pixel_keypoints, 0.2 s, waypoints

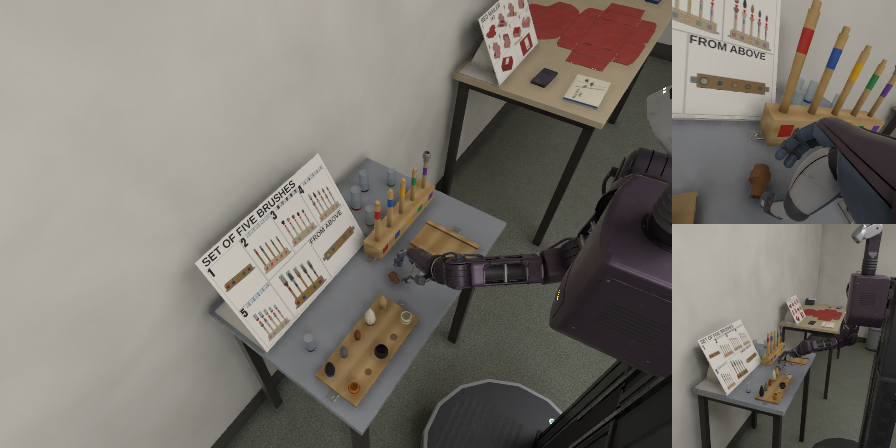R 173 126 1202, -40 55 73, -23 -84 50, 35, tips 13 16 104, 20 63 105, 6 63 105, -8 34 56, -18 32 50. Base. Camera 1058, -7 -63 -77

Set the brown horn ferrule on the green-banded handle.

R587532496568579499560557494t500502500i500501500m499499500r500500499l500501499 B500500500
